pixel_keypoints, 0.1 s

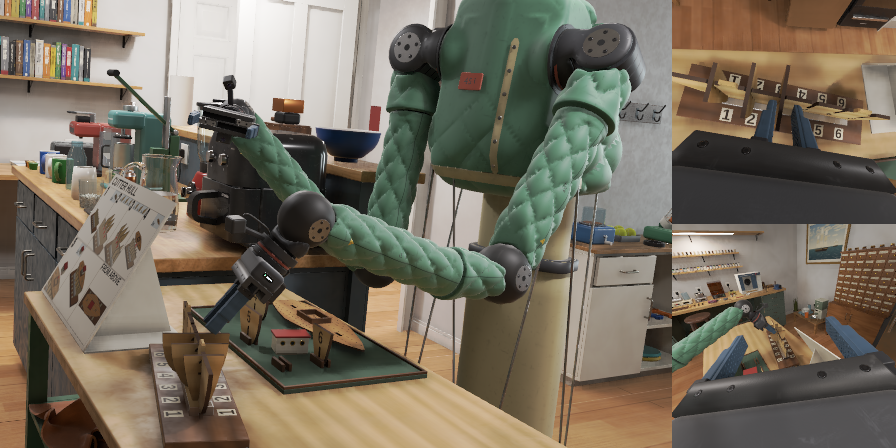R -236 -199 1601, -2 22 -97, -97 -23 -3, 110. L -184 148 1188, -67 74 -4, -26 -18 95, 22. Base. Camera 466, 9 -98 -15

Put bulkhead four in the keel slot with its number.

R394345500415365500354342500 L436525514384605519384616519 B500500500
